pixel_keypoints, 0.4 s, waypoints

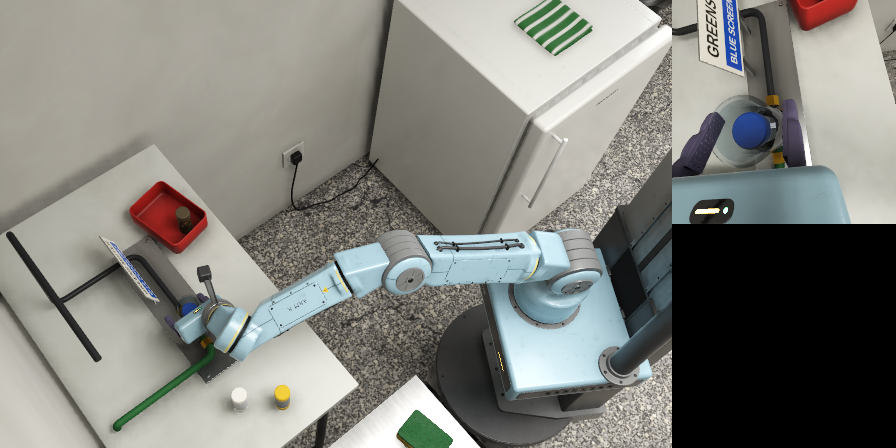R -279 156 1581, -53 -25 81, 77 -55 33, 67. Base. Camera 1583, 5 -49 -87

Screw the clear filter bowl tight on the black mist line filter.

R395613512347633498368580504 B500500500
